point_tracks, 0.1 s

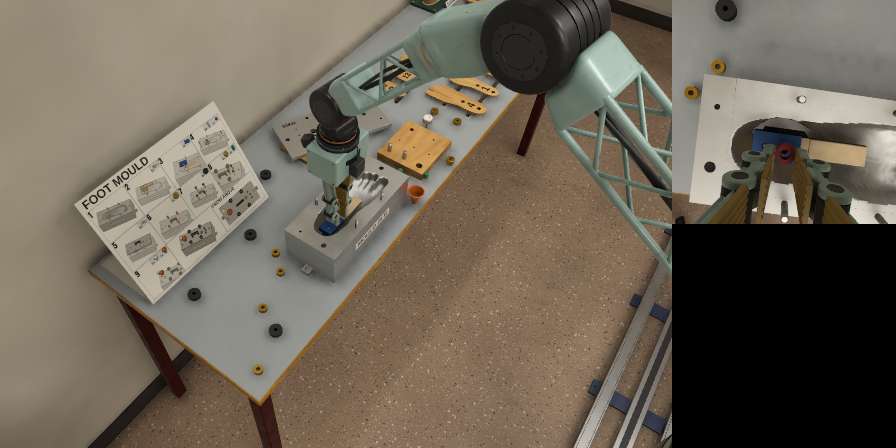R 3 -29 1371, 0 62 79, 59 -63 50, 21. Base. Camera 1187, 1 -62 -79
0: (336.5, 176.8, 1.277)
1: (331.1, 216.1, 1.361)
2: (341.1, 205.6, 1.382)
base: (0.000, 0.000, 0.000)

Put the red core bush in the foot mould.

0: (336.5, 177.9, 1.280)
1: (332.2, 215.9, 1.366)
2: (340.0, 207.6, 1.382)
